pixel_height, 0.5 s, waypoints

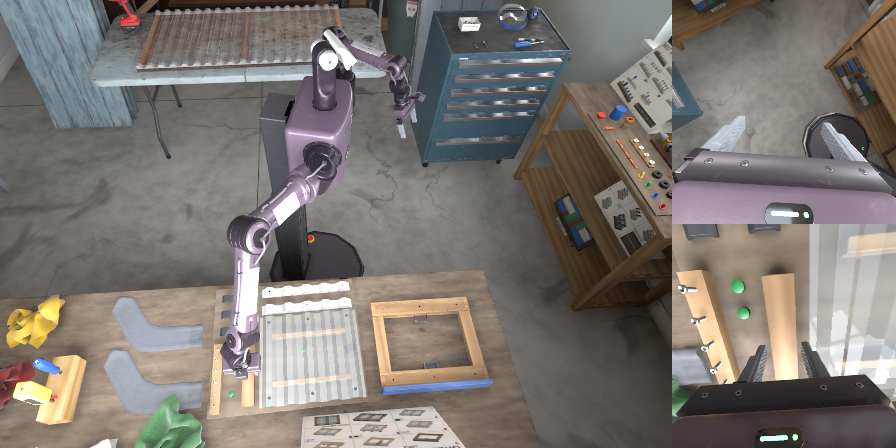R -270 1356 356, 0 100 0, 99 0 11, 49. L 344 1205 1378, 32 93 -19, -50 0 -87, 110. Base. Camera 1404, 1 82 58, 100 -2 0

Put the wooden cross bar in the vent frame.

R247373033 L408126199 B500500500
